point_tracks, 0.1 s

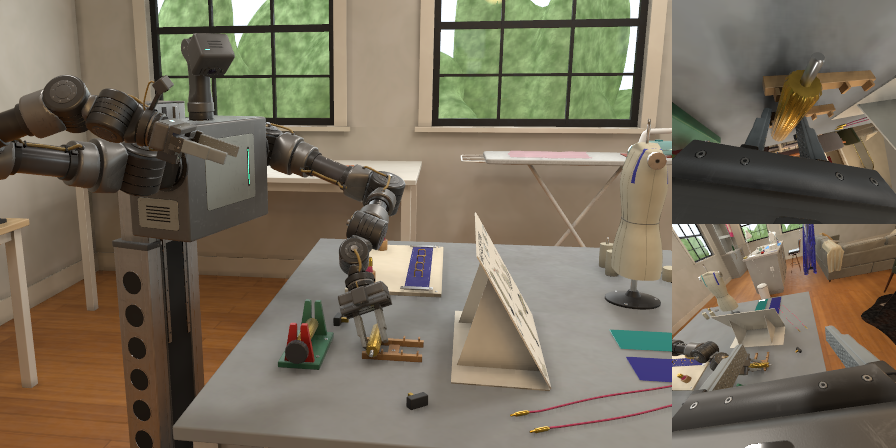R -194 -125 1185, 95 31 3, -3 20 -98, 110. L 85 257 1486, 20 86 -46, 91 -34 -23, 35. Camera 1326, -1 -98 -22
0: (159.8, 130.8, 1.181)
1: (231.7, 148.8, 1.249)
2: (217.4, 156.1, 1.122)
10: (361.3, 289.7, 1.542)
11: (384.9, 335.2, 1.480)
12: (361.9, 342.7, 1.493)

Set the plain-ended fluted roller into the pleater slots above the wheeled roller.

0: (159.8, 130.7, 1.182)
1: (231.7, 148.7, 1.249)
2: (217.3, 156.0, 1.122)
10: (361.3, 289.7, 1.542)
11: (380.9, 336.4, 1.482)
12: (365.8, 341.3, 1.490)
